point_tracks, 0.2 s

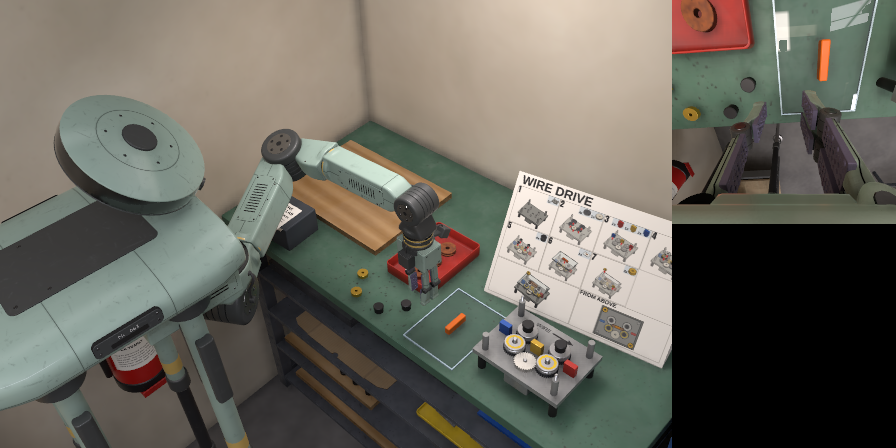R 189 143 1650, 11 74 66, 63 46 -63, 39. Camera 1335, -10 -74 -66
0: (418.0, 248.6, 1.571)
1: (411.0, 280.8, 1.668)
2: (429.5, 294.4, 1.632)

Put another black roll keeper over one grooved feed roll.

0: (396.7, 250.0, 1.605)
1: (391.0, 281.0, 1.703)
2: (407.5, 295.3, 1.665)
